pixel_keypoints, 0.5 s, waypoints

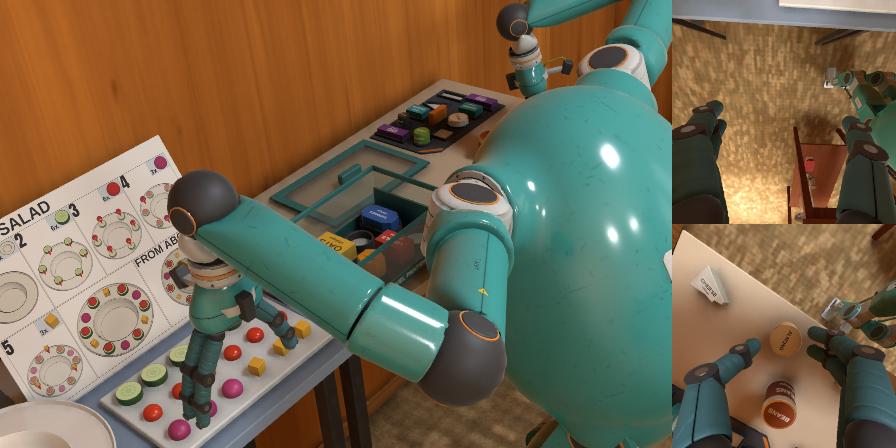R 423 -197 1824, 35 79 50, -10 56 -82, 51, tips 0 -35 146, 12 34 147, -12 34 147. L -107 174 1047, 12 83 55, 67 -48 57, 126, tips 0 75 145, 12 -74 147, -12 -74 147. Base. Camera 960, -12 -83 -55

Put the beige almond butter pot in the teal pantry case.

R692295508705361504707381511t500507500i500490500m500493500 L388601500 B500500500
